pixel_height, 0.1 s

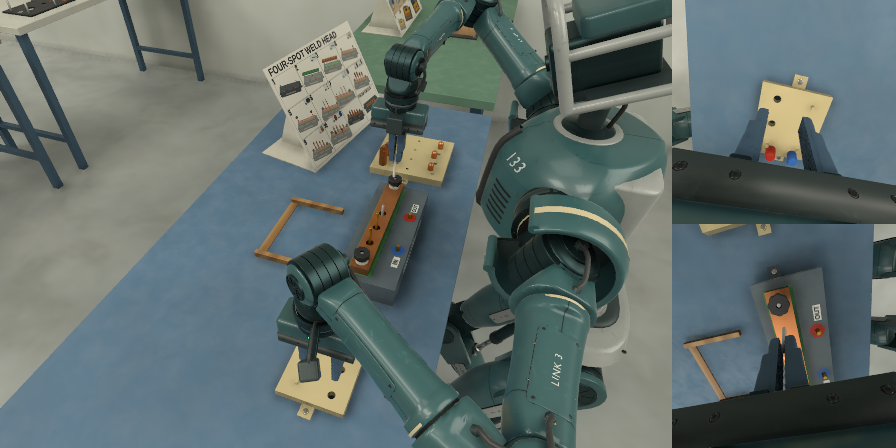R 130 556 833, 1 100 1, 94 -1 -35, 5. L -24 615 352, 0 100 -1, -94 0 34, 35. Base. Camera 736, 0 68 74, 100 1 0

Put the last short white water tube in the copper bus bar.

R391168158499500500495 L321365121 B500500500
